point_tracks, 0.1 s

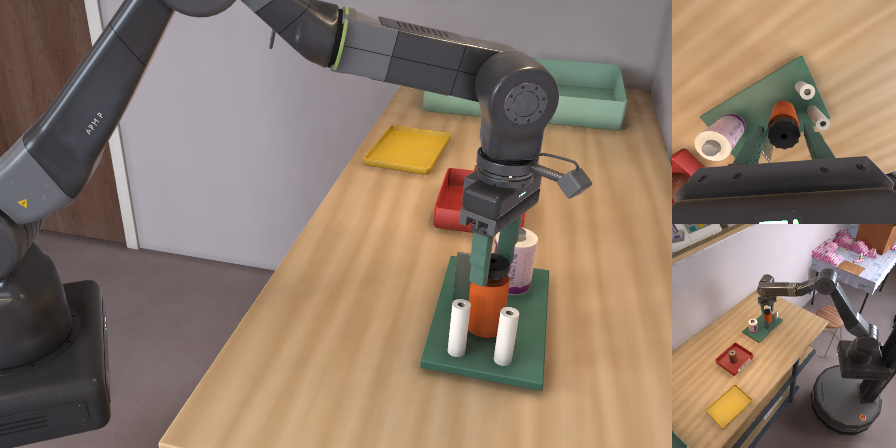R 197 50 870, -1 87 49, -65 37 -66, 55. Base. Camera 1372, 0 -87 -49
0: (503.6, 176.9, 0.811)
1: (506.1, 251.1, 0.895)
2: (476.2, 275.6, 0.845)
base: (0.000, 0.000, 0.000)

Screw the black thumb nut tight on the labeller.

0: (502.8, 176.8, 0.811)
1: (492.5, 247.8, 0.902)
2: (490.5, 279.4, 0.838)
